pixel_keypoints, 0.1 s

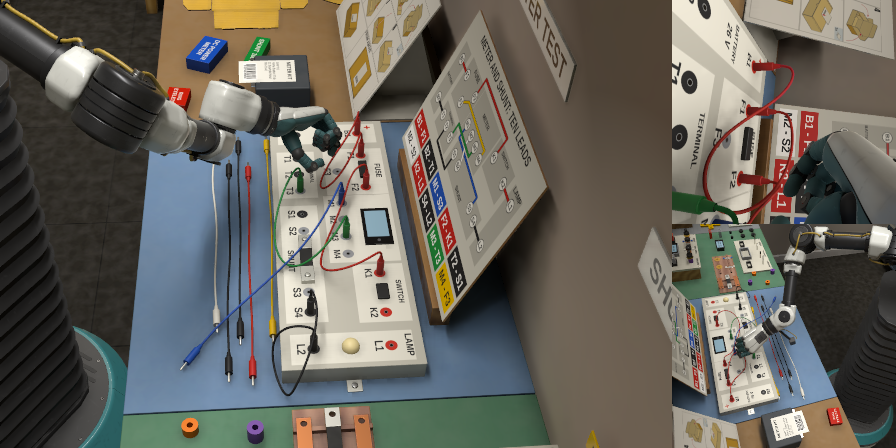R -10 -108 1587, 61 76 22, 57 -62 54, 8, tips 18 30 106, 18 64 108, 6 44 75, -10 40 66, -21 39 60. Base. Camera 1131, 3 -72 -69

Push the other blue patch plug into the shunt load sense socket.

R452305502486396500493386499t500500500i500500500m500500500r500500500l500500500 B500500500
